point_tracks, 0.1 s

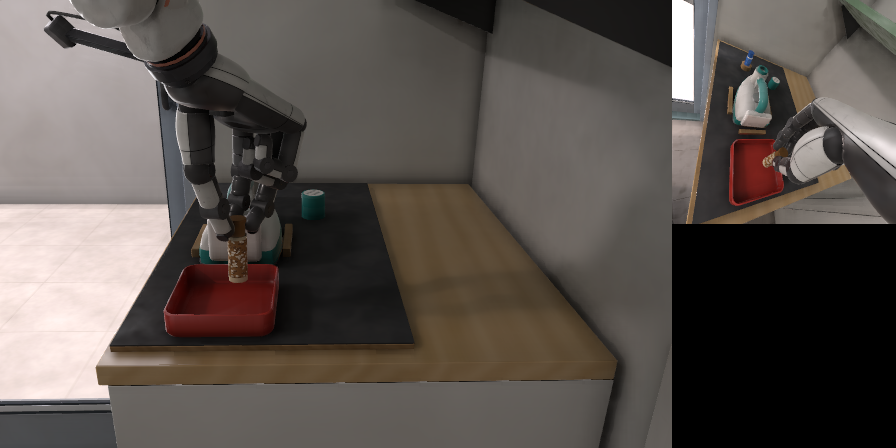R -115 -6 655, -1 93 37, 52 -31 80, 9, tips 21 50 176, 33 79 177, 9 82 177, -15 61 79, -31 59 72. Base. Camera 1157, 1 -93 -36
0: (227.7, 111.6, 0.611)
1: (224.9, 221.2, 0.643)
2: (242.0, 213.5, 0.666)
3: (0.021, 0.050, 0.176)
4: (0.033, 0.079, 0.177)
5: (0.009, 0.082, 0.177)
6: (-0.015, 0.061, 0.079)
7: (-0.031, 0.059, 0.072)
base: (0.000, 0.000, 0.000)

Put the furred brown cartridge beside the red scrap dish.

0: (225.0, 127.3, 0.616)
1: (225.3, 233.9, 0.652)
2: (236.9, 228.3, 0.668)
3: (0.021, 0.061, 0.173)
4: (0.032, 0.073, 0.175)
5: (0.008, 0.076, 0.175)
